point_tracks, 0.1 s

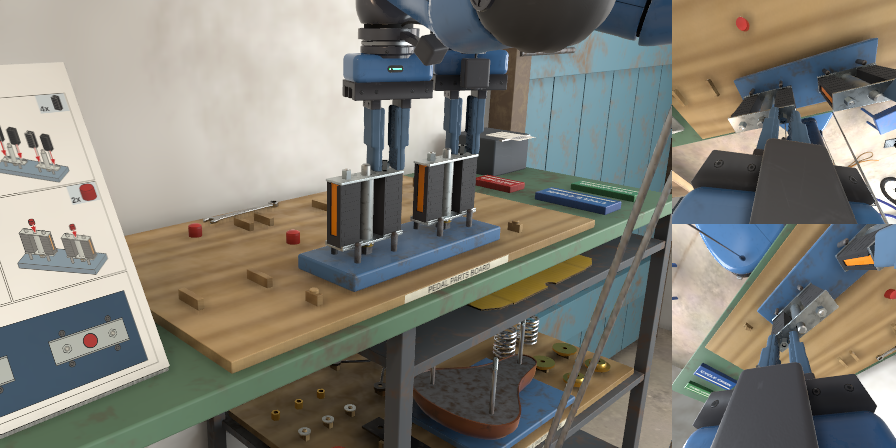R 170 -108 910, 0 95 30, -99 4 -12, 17. L 60 -78 813, 0 96 29, 96 -8 27, 17. Base. Camera 311, 1 -95 -30
0: (466.5, 50.8, 0.874)
1: (474.8, 142.5, 0.912)
2: (447.7, 143.1, 0.907)
10: (387.0, 55.2, 0.778)
11: (399.2, 157.2, 0.818)
12: (369.8, 158.9, 0.808)
base: (0.000, 0.000, 0.000)

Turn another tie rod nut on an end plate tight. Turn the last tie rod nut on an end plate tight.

0: (466.2, 50.3, 0.873)
1: (469.7, 141.9, 0.913)
2: (452.1, 143.0, 0.905)
10: (386.5, 54.9, 0.777)
11: (393.6, 156.8, 0.818)
12: (374.7, 158.8, 0.806)
